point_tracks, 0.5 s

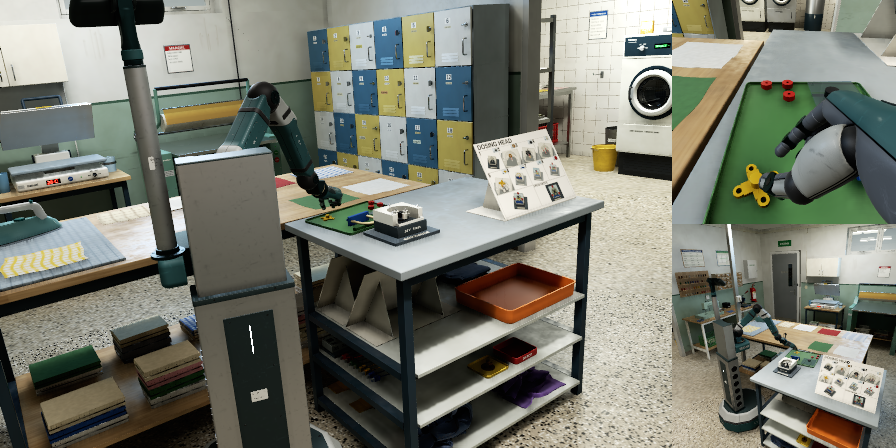R -27 -68 2149, -14 58 80, 94 -17 29, 12, tips 15 28 125, 15 66 126, 7 44 74. Base. Camera 624, -8 -95 -29
0: (332.3, 185.8, 2.053)
1: (324.0, 206.0, 2.145)
2: (331.8, 204.7, 2.154)
3: (0.015, 0.028, 0.125)
4: (0.015, 0.066, 0.126)
5: (0.007, 0.044, 0.074)
base: (0.000, 0.000, 0.000)

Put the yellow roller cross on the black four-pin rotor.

0: (331.1, 192.9, 2.086)
1: (322.4, 212.7, 2.176)
2: (330.0, 211.3, 2.186)
5: (0.007, 0.044, 0.073)
